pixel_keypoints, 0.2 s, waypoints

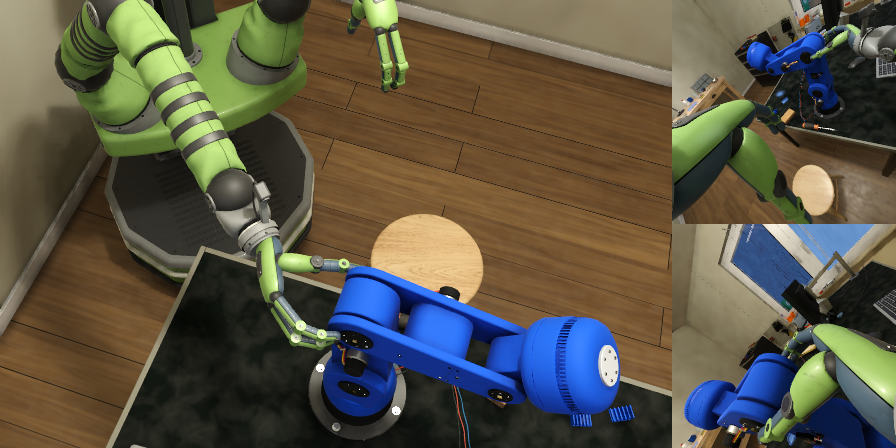R 11 118 1085, 93 38 -1, -34 81 -48, 98, tips 15 -19 144, 23 95 144, 6 92 144. L 58 -287 1252, -4 49 87, -45 -78 43, 118, tips 15 27 141, 23 -110 144, 6 -110 144. Camera 1389, 4 -50 -87

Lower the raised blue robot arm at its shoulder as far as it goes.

R432571500517574496496661504t500536504i499481499m500488498 L539168500
